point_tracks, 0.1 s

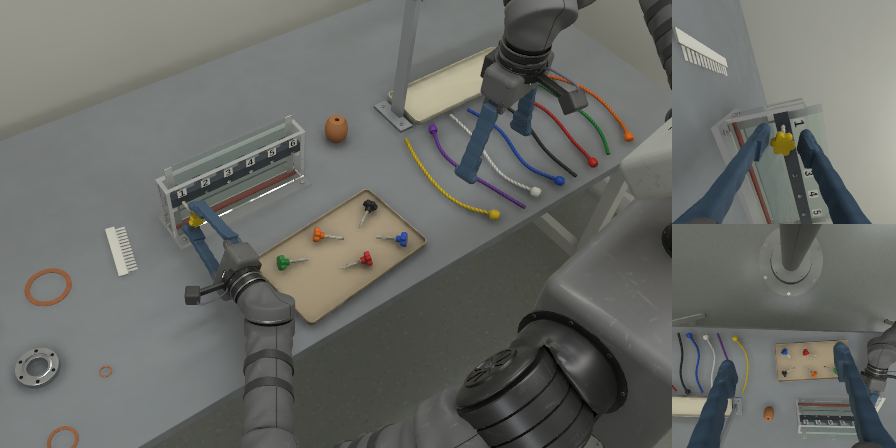R 232 -110 1064, -5 63 77, -68 54 -49, 124. L -253 -9 1315, -58 -65 50, 35 -75 -57, 37. Camera 1118, 5 -63 -77
0: (512.9, 83.6, 0.971)
1: (521.2, 124.2, 1.099)
2: (464.2, 172.8, 1.029)
10: (228.9, 262.9, 1.255)
11: (199.1, 206.2, 1.298)
12: (191.6, 229.8, 1.331)

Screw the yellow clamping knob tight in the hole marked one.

10: (228.5, 262.6, 1.255)
11: (199.7, 209.3, 1.307)
12: (190.2, 226.2, 1.323)
